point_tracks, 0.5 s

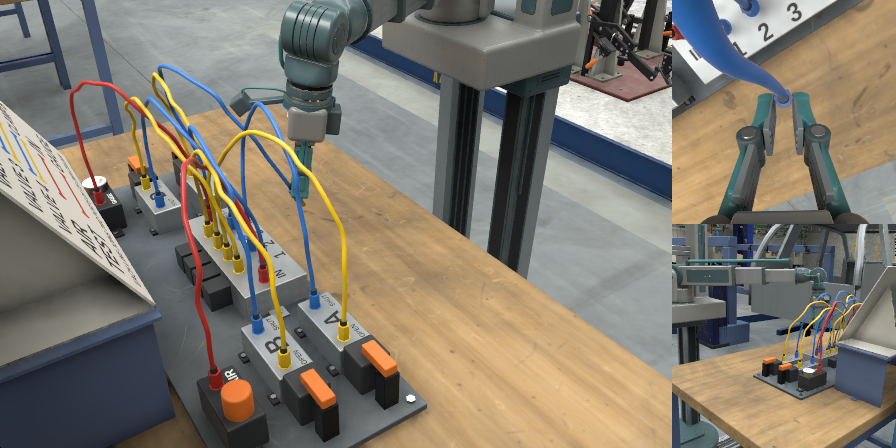R -53 -59 974, -11 83 54, -7 -55 83, 13. Camera 633, -3 -83 -55
0: (306.3, 108.3, 0.909)
1: (299.3, 189.0, 0.960)
2: (298.8, 177.7, 0.988)

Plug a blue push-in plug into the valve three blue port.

0: (291.0, 143.8, 0.951)
1: (251.1, 210.7, 0.987)
2: (249.8, 203.8, 1.003)
